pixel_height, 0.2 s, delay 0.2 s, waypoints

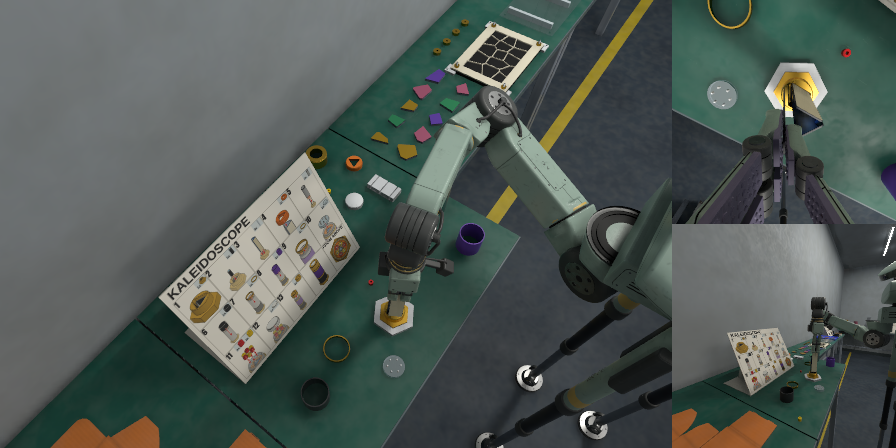R 101 914 400, 0 100 0, 12 0 99, 1. Base. Camera 1088, -2 85 52, 100 3 0

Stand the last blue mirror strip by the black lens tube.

R398289165500500500499 B499500500
